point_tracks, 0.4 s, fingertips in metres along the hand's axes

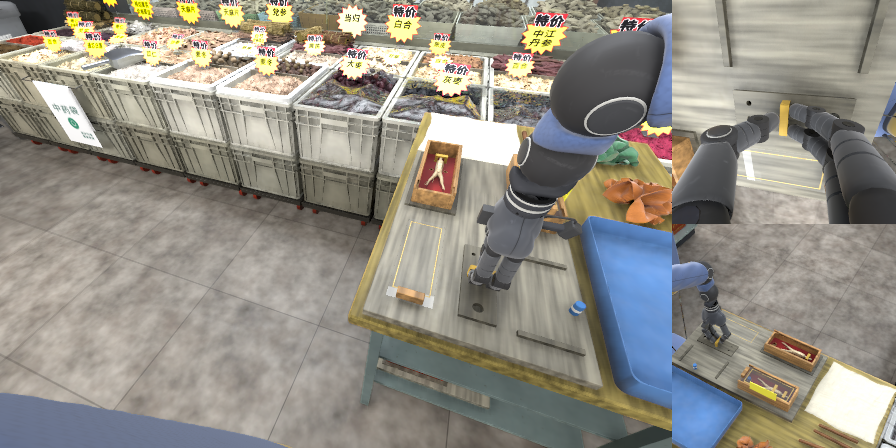R 279 81 576, 6 62 78, -36 74 -57, 11, tips 0 -18 177, 15 16 179, -15 16 178. Base. Camera 520, 0 -72 -69
0: (508.9, 227.2, 0.483)
1: (484.8, 259.8, 0.585)
2: (483.5, 273.4, 0.568)
3 thumb: (0.000, -0.018, 0.177)
4 index: (0.015, 0.016, 0.179)
5 middle: (-0.015, 0.016, 0.178)
base: (0.000, 0.000, 0.000)

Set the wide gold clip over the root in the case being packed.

0: (509.1, 227.1, 0.483)
1: (484.7, 262.0, 0.582)
2: (483.8, 270.8, 0.571)
3 thumb: (0.000, -0.012, 0.174)
4 index: (0.015, 0.010, 0.177)
5 middle: (-0.015, 0.011, 0.176)
